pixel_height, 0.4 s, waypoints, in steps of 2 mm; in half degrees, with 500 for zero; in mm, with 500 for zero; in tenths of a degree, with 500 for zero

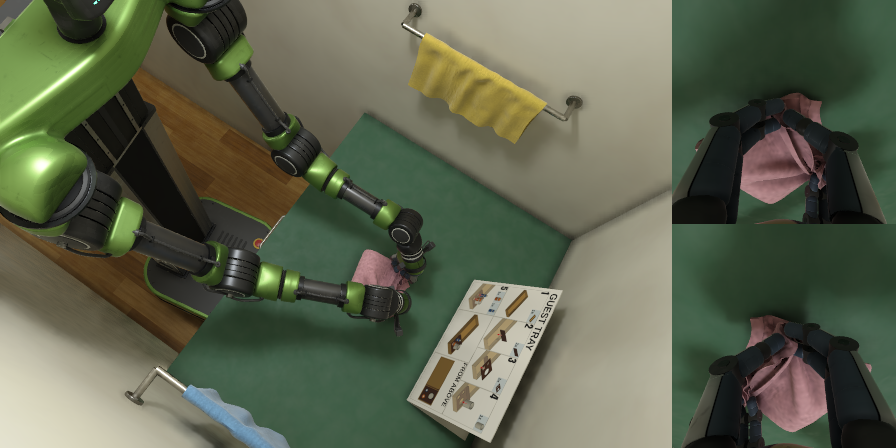R 263 1328 208, 0 100 0, -98 0 -21, 0, tips 0 -8 142, 12 9 145, -12 9 145. L 315 1328 328, 0 100 0, 52 0 -85, 0, tips 0 7 142, 12 -8 145, -12 -9 145. Base. Camera 2170, 8 94 33, 100 -9 0

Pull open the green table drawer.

R387311421500500500526t500485503i500514501m500514501 L403270421500501500526t500516503i500486502m500487502
